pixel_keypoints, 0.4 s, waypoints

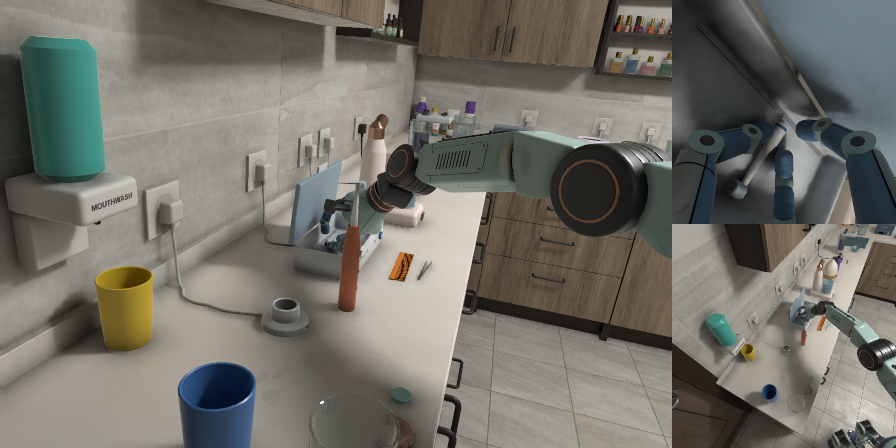R -5 28 1018, -56 48 68, 17 -73 66, 25, tips 0 -20 146, 18 11 147, -18 10 147. Camera 1240, 7 -94 -33

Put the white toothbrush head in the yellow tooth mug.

R531476503495529506499511498t500506501i493496500m506496500
